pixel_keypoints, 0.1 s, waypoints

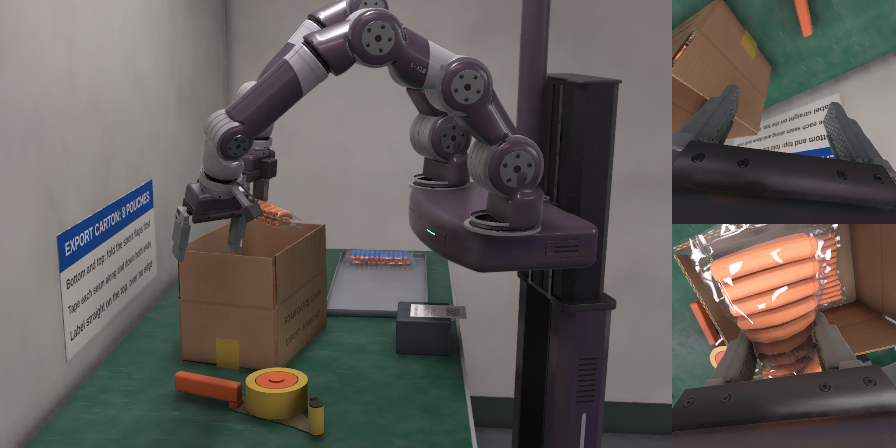R -171 -23 1680, -9 96 28, 42 -22 88, 60. L -222 39 1455, -24 80 54, -82 14 -56, 94. Base. Camera 658, 0 -97 -23

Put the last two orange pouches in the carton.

R408400493395496493412483491 L382446500341540500400525500 B500500500
